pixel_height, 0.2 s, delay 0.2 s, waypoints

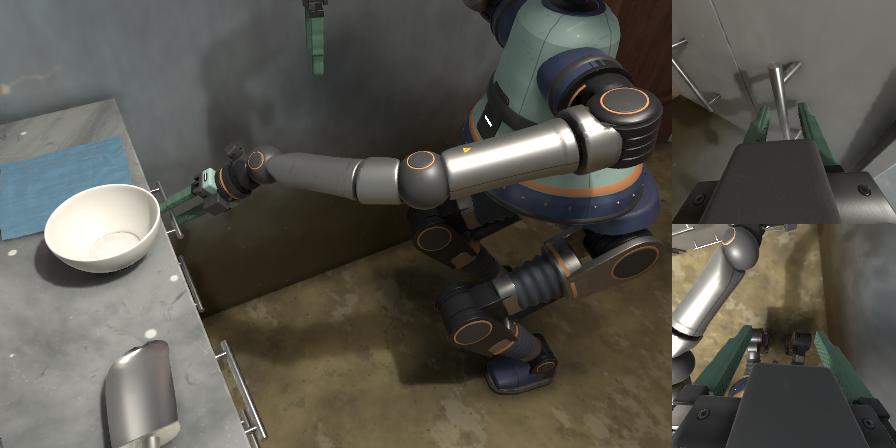R -36 437 850, 0 100 0, -14 0 99, 80. L -316 710 745, -85 52 -1, -51 -83 -23, 36. Camera 780, 0 70 71, 100 0 0

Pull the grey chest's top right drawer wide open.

R313053342 L168214070500500500465
